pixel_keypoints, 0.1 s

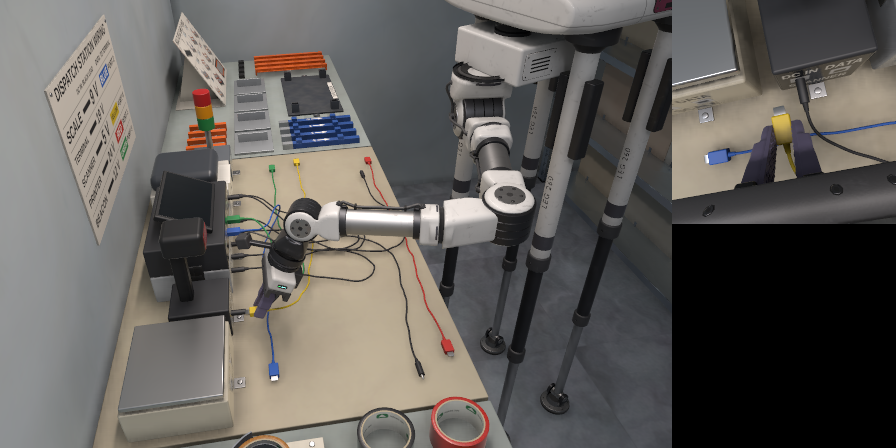R -152 167 1087, -42 78 46, -16 -56 81, 18. Base. Camera 1649, -2 -82 -57

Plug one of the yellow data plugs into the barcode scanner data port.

R445551515423622521422612507 B500500500
